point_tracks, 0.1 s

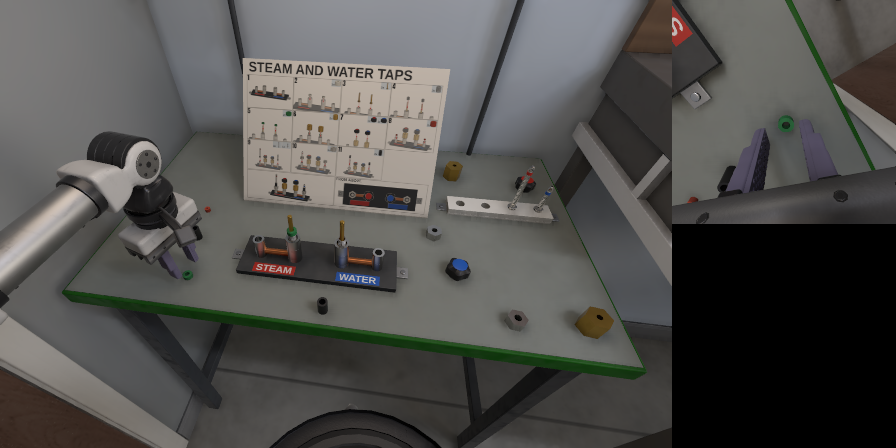R -276 71 594, 0 70 72, -45 64 -62, 31. Base. Head 8 46. Camera 517, 0 -70 -72
0: (156.0, 214.8, 0.508)
1: (192.2, 252.3, 0.610)
2: (171.4, 272.7, 0.579)
base: (0.000, 0.000, 0.000)
head: (0.148, 0.801)

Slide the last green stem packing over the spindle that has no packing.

0: (158.1, 222.0, 0.518)
1: (193.4, 257.8, 0.620)
2: (172.9, 278.1, 0.589)
